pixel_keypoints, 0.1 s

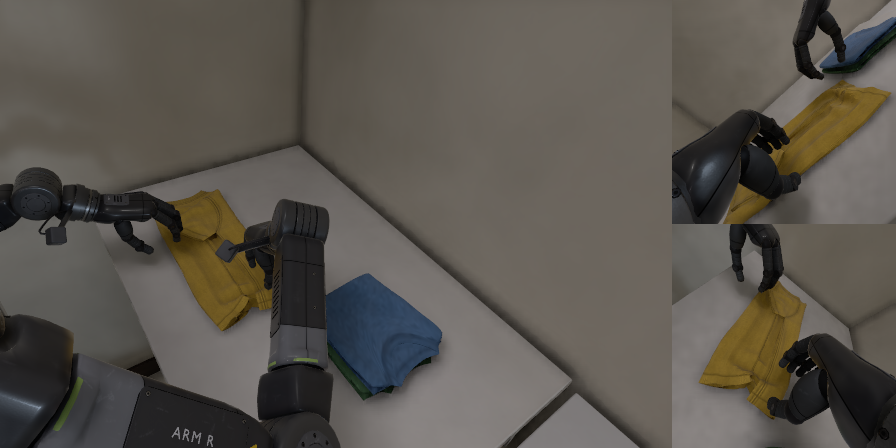R -137 88 808, -10 74 66, -50 -61 61, 45, tips 15 17 124, 21 77 125, 4 77 125, -13 77 122, -27 79 110. L -345 35 866, 28 64 72, -88 46 -7, 42, tips 15 -18 124, 21 -75 126, 4 -76 125, -12 -76 122, -28 -78 110. Base. Camera 682, 8 -77 -64

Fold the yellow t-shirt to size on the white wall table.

R427497503435589500420551504t500499500i500500500m500500500r500500500l500500500 L291464491312538491343517490t500500500i500499500m500500500r500500500l500500500 B500500500
